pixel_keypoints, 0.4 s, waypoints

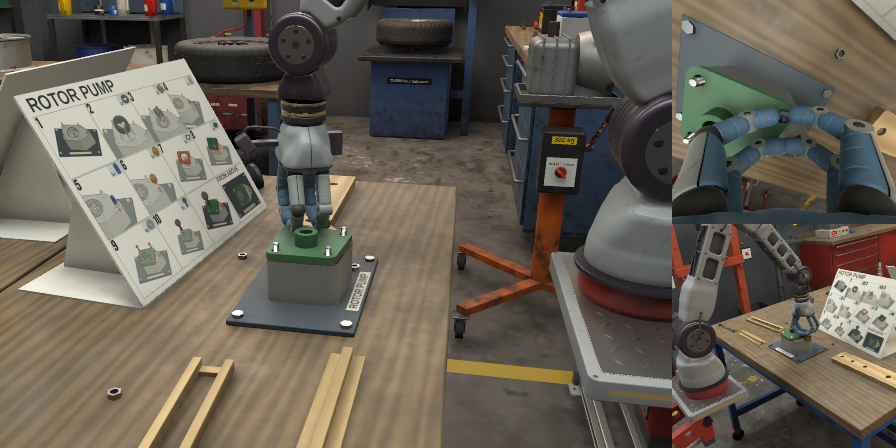R -46 4 949, -2 94 35, -26 -34 90, 9, tips 17 -12 131, 18 13 132, -18 5 129, -18 -6 129. Base. Camera 405, 1 -94 -34

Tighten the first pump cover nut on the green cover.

R468380498468509502466501494t500499500i500499500m500499500r500501500 B500500500
